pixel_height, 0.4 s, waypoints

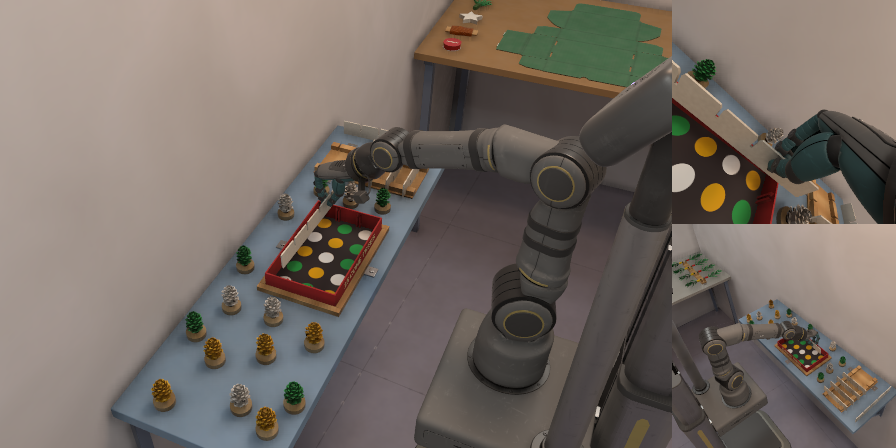R -18 865 1082, -11 98 14, -84 -17 52, 0, tips 13 33 104, 18 43 105, 4 45 105. Base. Camera 966, 0 65 76, 100 0 0

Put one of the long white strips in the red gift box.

R325203093497488499501t502512496i499491497m500496498 B500500500
